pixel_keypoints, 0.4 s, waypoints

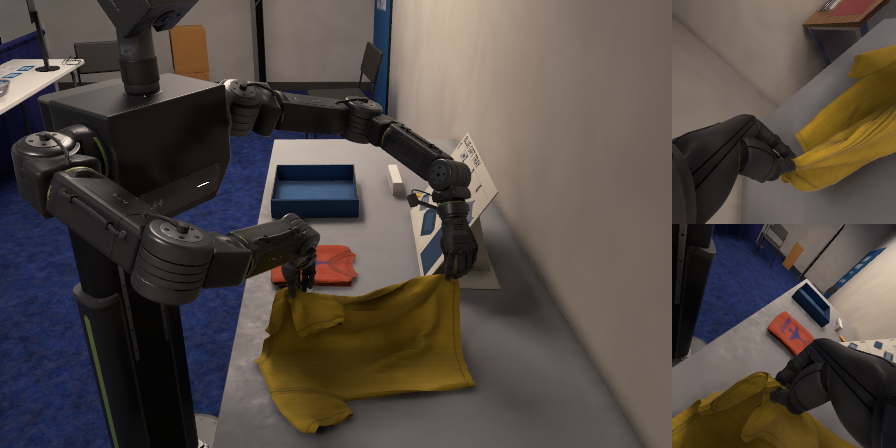R -89 136 1201, 0 89 46, -3 -46 89, 0, tips 12 28 104, 18 40 105, 4 42 107, -10 39 102, -23 40 92. L 234 102 1199, 0 89 46, -13 -45 88, 0, tips 12 -36 104, 18 -45 106, 2 -40 105, -11 -39 102, -23 -40 92. Base. Camera 808, 1 -89 -46

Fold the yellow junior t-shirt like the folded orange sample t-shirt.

R454524509456602511456596506t506539478i496478487m501485491r500500500l500500500 L616499511t507464476i497525487m503509494r500500500l500500500 B500500500
